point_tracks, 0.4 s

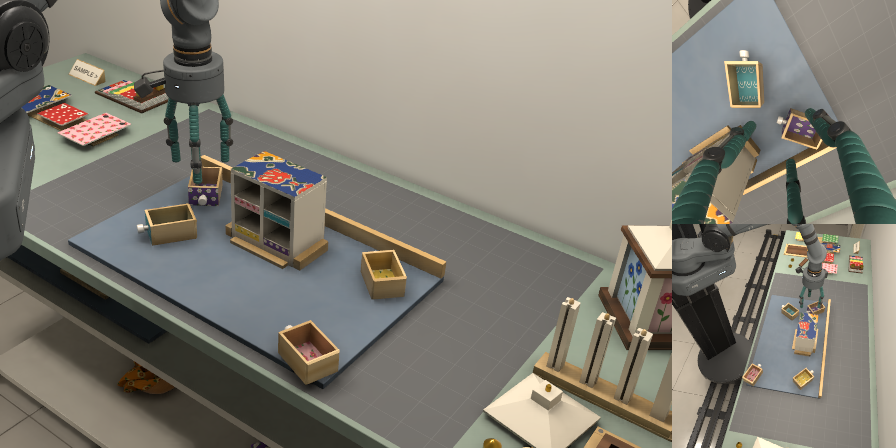R -246 -111 1538, -3 84 55, -89 -27 36, 86. Base. Camera 864, 5 -84 -54
0: (194.8, 100.9, 1.472)
1: (223.6, 169.0, 1.519)
2: (174.2, 154.7, 1.557)
base: (0.000, 0.000, 0.000)

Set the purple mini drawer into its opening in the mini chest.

0: (194.9, 107.8, 1.480)
1: (221.8, 175.9, 1.527)
2: (175.5, 158.7, 1.570)
